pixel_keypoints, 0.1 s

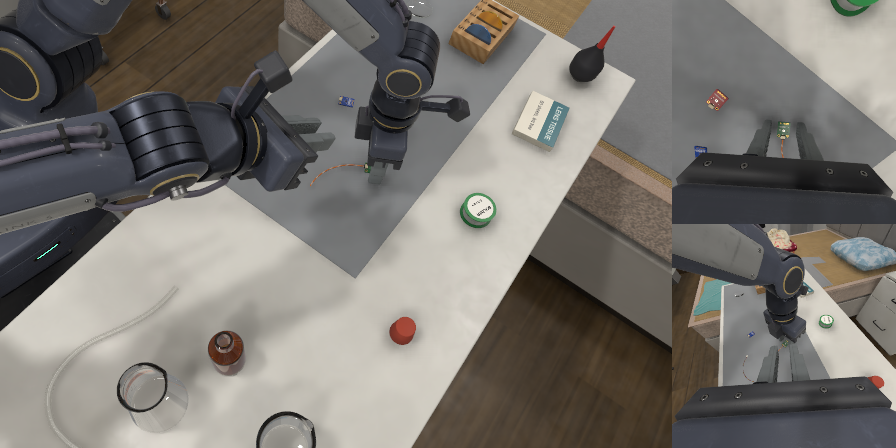R -23 -105 640, 57 -17 81, 64 71 -30, 16. L 63 -92 851, -11 46 88, -9 88 -47, 35. Camera 1517, 10 -46 -88

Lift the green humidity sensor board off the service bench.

R409372500 L554338503538420512539403493
